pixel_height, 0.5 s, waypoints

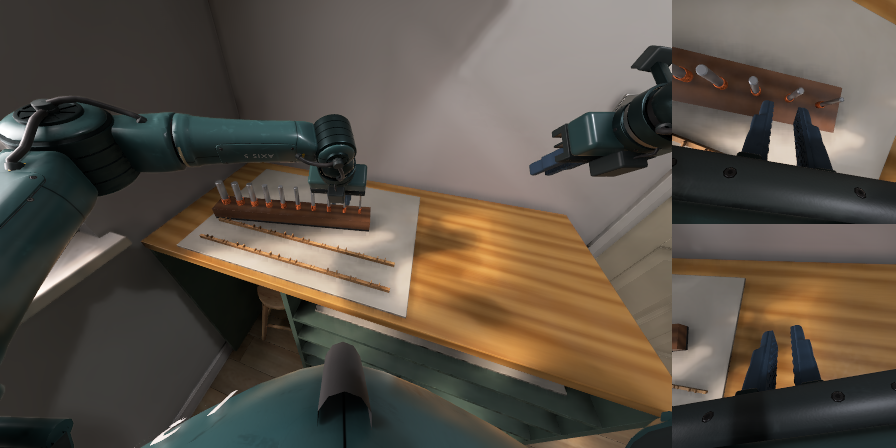R 360 186 351, 2 76 64, 100 0 -2, 15. L 11 317 440, 7 87 49, 99 -1 -12, 22. Base. Head 1 42. Camera 418, 0 67 74, 100 0 0

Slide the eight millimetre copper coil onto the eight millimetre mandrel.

R545167232 L296191141536499496500 B500500500
